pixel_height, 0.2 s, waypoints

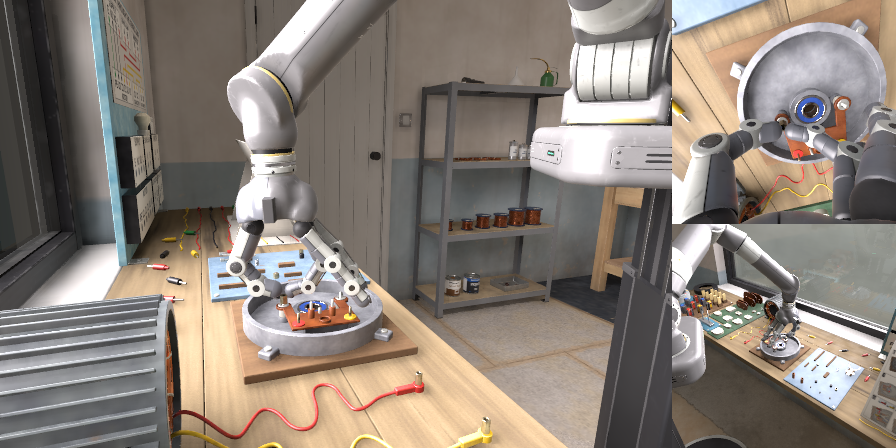R -74 233 565, 5 100 0, 100 -5 -3, 3, tips 0 -15 158, 30 110 168, 0 11 160, -30 113 167. Base. Camera 286, 0 22 98, 100 0 0

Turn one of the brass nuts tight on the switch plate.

R284293053500463500504t500497500i500500500m500503500r500499501 B500500500
